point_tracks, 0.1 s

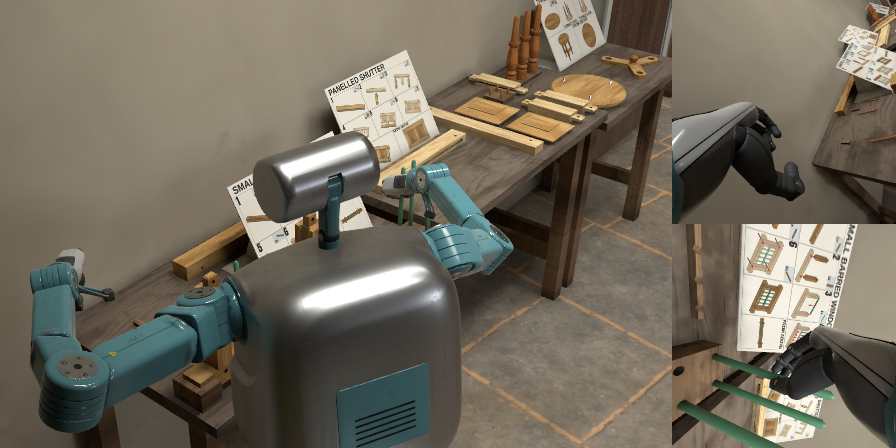R 173 -81 2453, 21 16 97, -96 -14 23, 5, tips 15 35 124, 24 55 125, 6 56 126. L -497 124 1779, -8 56 83, 17 83 -54, 28, tips 16 -17 107, 16 -77 107, 6 -44 74. Base. Camera 1387, 0 -85 -52
0: (393.5, 183.5, 2.338)
1: (404.6, 193.3, 2.451)
2: (395.3, 192.0, 2.456)
3: (0.015, 0.035, 0.124)
4: (0.024, 0.055, 0.125)
5: (0.006, 0.056, 0.126)
10: (68.7, 254.6, 1.680)
11: (78.6, 298.2, 1.766)
12: (78.1, 276.6, 1.792)
13: (0.016, -0.017, 0.107)
14: (0.016, -0.077, 0.107)
15: (0.006, -0.044, 0.074)
base: (0.000, 0.000, 0.000)

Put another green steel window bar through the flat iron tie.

0: (393.5, 181.6, 2.335)
1: (403.7, 191.4, 2.448)
2: (396.3, 190.4, 2.453)
3: (0.016, 0.044, 0.122)
4: (0.023, 0.052, 0.124)
5: (0.006, 0.050, 0.124)
15: (0.006, -0.043, 0.073)
